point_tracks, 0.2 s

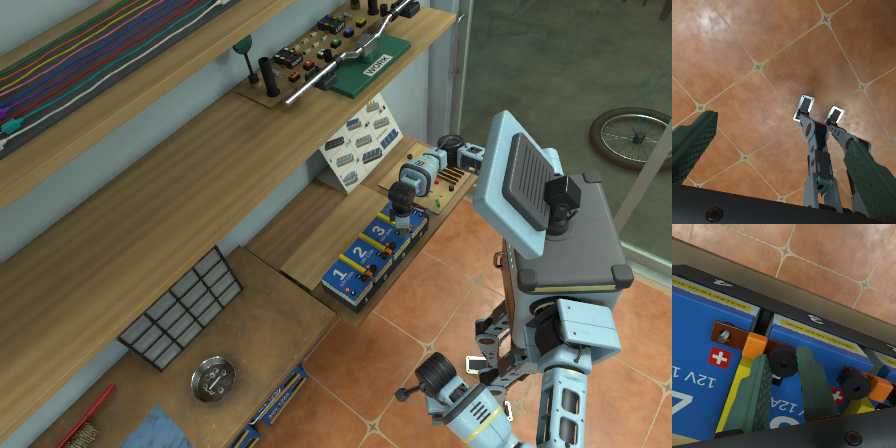R 245 26 1637, 14 60 79, -10 80 -59, 22. L 254 461 1180, 14 59 79, -5 -79 61, 104. Base. Camera 1474, -14 -60 -79
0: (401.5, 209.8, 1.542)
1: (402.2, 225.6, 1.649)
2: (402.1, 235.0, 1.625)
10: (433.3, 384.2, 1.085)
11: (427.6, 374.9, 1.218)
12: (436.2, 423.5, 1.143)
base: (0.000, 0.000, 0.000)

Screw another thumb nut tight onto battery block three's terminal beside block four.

0: (401.1, 209.6, 1.543)
1: (403.2, 228.2, 1.642)
2: (400.6, 232.2, 1.633)
10: (433.2, 384.3, 1.086)
11: (427.5, 374.9, 1.218)
12: (436.1, 423.6, 1.143)
